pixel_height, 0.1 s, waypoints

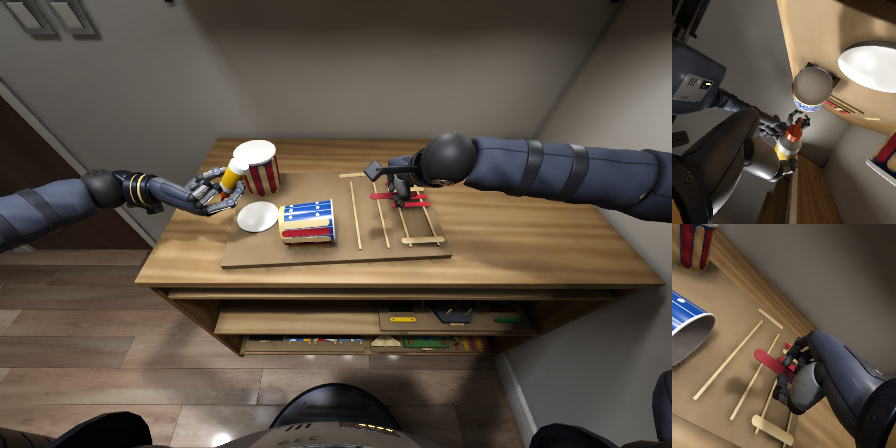R 134 397 417, 1 100 9, -13 -9 99, 4, tips 18 32 107, 18 60 108, 6 43 65, -9 41 57, -21 41 52. L -216 334 400, 77 -15 62, -63 -38 68, 29, tips 15 -23 125, 24 -67 125, 6 -69 126, -10 -43 55, -22 -42 50. Base. Head 1 50. Camera 527, 0 77 64, 100 0 0

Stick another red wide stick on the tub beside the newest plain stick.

R375195146504501499496t501504497i501495498m500500498r499501499l500500499 L231179193500500500486t500490498i499505499m500505499r500500500l500500500 B500500500 E499500
